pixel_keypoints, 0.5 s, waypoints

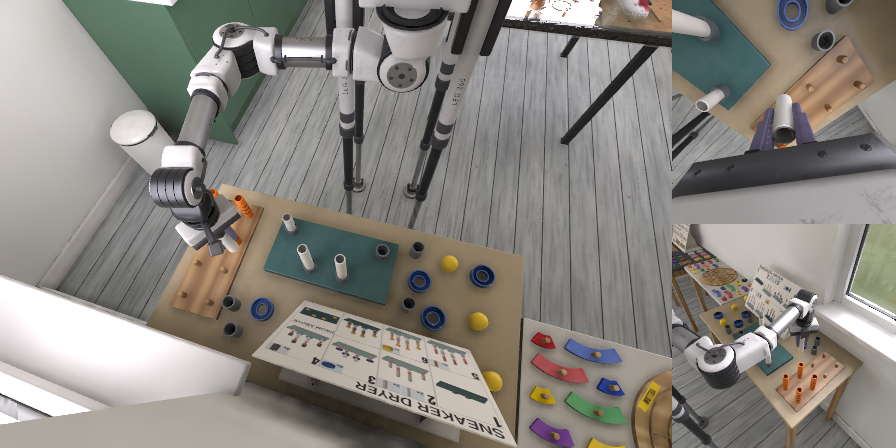R -254 38 712, 5 44 90, -73 63 -27, 24. Base. Camera 815, -6 -43 -90

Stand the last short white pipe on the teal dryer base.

R452451372470493387457500398 B500500500
